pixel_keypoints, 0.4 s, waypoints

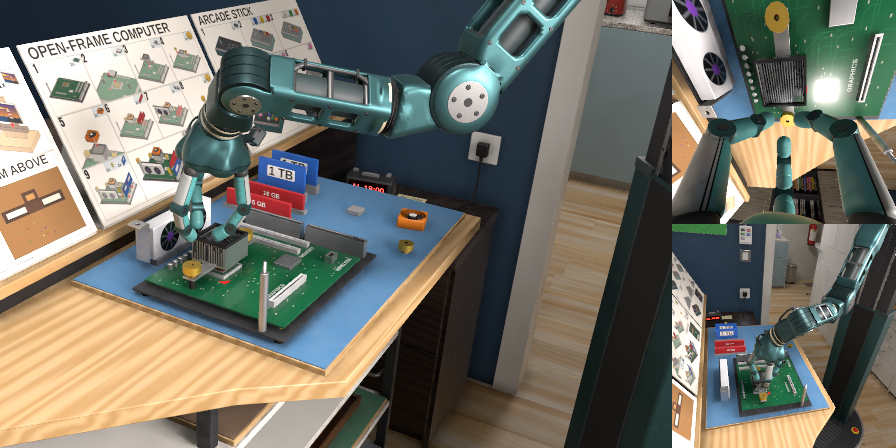R -185 4 1031, -21 89 41, 45 45 -77, 28, tips 0 -22 153, 19 11 152, -20 11 152. Base. Camera 563, 7 -91 -41

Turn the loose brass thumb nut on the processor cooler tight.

R363405493350515493370538495t500500500i500500500m500501500
